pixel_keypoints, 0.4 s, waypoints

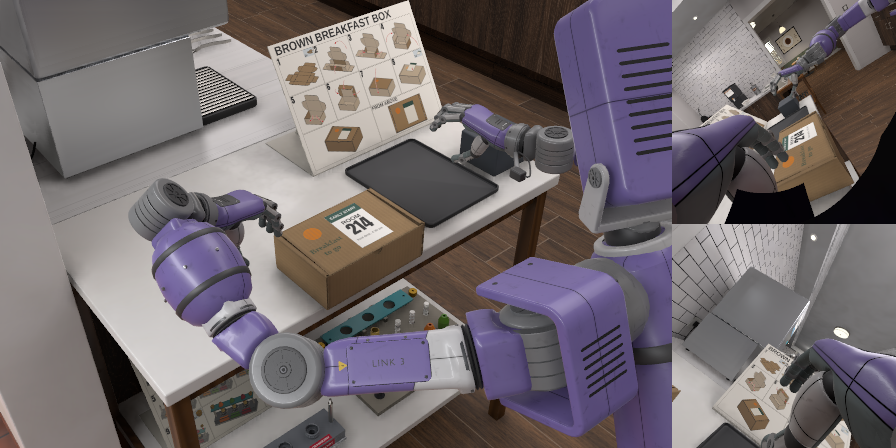R 221 -164 1467, -57 26 78, -53 -84 -11, 60, tips 15 9 124, 21 84 125, 4 84 125, -12 84 121. L -126 34 1203, 22 61 76, -61 69 -38, 60, tips 15 -9 124, 21 -85 126, 4 -84 125, -13 -84 121. Base. Camera 1783, -2 -80 -60

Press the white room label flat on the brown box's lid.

done
